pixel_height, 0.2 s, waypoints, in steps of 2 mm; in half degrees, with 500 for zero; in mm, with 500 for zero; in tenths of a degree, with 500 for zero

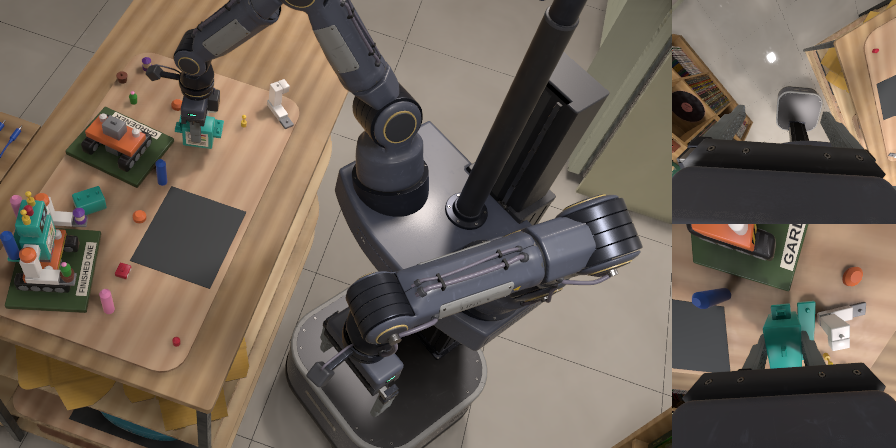R -126 1300 1068, 1 100 0, 7 0 100, 43. L 164 1046 420, 0 100 0, -61 0 79, 110. Base. Camera 2237, 11 83 54, 99 -13 0

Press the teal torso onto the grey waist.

R190121478500464500490 L352375595500500500500 B500500500
